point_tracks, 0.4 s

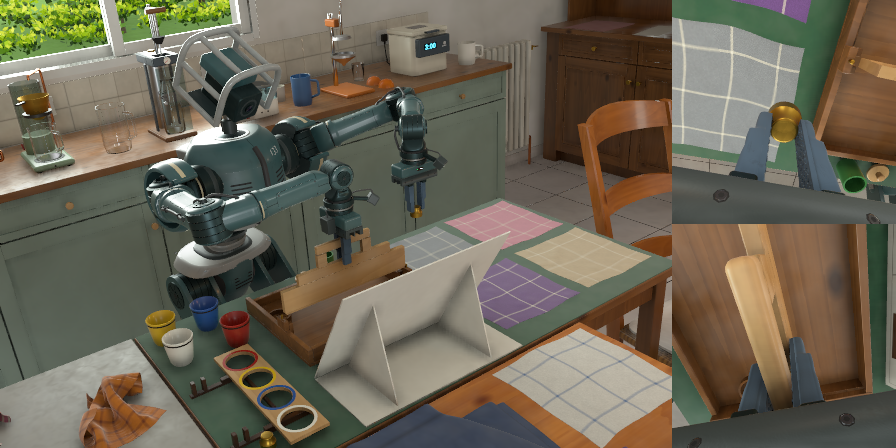R 19 79 1634, 9 91 41, 55 30 -78, 12. L 205 -48 1786, 9 91 41, -85 28 -45, 22. Base. Camera 901, -9 -91 -41
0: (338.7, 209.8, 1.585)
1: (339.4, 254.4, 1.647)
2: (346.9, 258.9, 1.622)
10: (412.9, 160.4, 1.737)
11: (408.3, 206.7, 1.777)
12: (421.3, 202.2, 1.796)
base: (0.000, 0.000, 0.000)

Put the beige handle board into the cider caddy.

0: (339.0, 212.5, 1.590)
1: (341.0, 257.5, 1.647)
2: (345.9, 260.5, 1.631)
10: (412.8, 160.3, 1.737)
11: (411.6, 205.4, 1.782)
12: (417.9, 203.3, 1.791)
